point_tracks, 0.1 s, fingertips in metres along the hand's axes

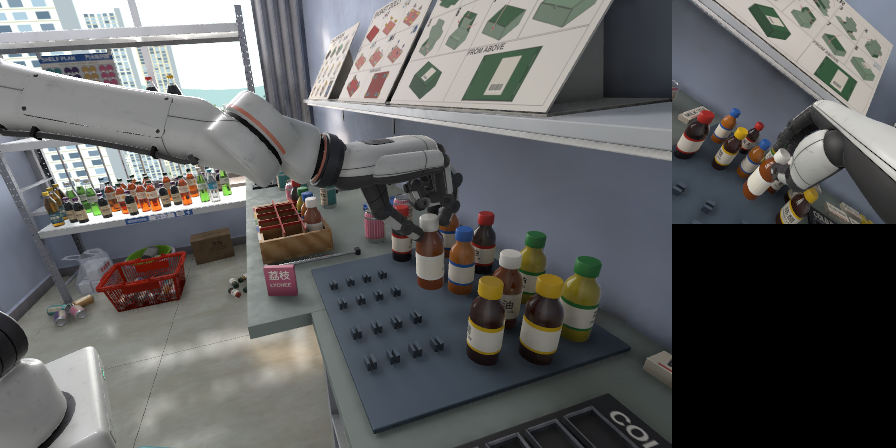R 143 -6 506, 54 69 48, 77 -63 4, 20, tips 22 42 176, 34 82 178, 9 85 178, -14 59 81, -31 59 73. Base. Camera 1219, -8 -92 -39
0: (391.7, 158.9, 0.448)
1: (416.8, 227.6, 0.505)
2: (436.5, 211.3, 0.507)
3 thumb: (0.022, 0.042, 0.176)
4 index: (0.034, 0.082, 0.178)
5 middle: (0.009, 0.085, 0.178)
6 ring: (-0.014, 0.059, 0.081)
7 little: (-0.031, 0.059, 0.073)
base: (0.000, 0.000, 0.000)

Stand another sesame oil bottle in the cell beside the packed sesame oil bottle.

0: (365.0, 138.6, 0.469)
1: (395.1, 204.5, 0.525)
2: (407.3, 194.8, 0.526)
3 thumb: (0.023, 0.059, 0.172)
4 index: (0.032, 0.074, 0.175)
5 middle: (0.009, 0.077, 0.175)
6 ring: (-0.014, 0.060, 0.079)
7 little: (-0.030, 0.059, 0.072)
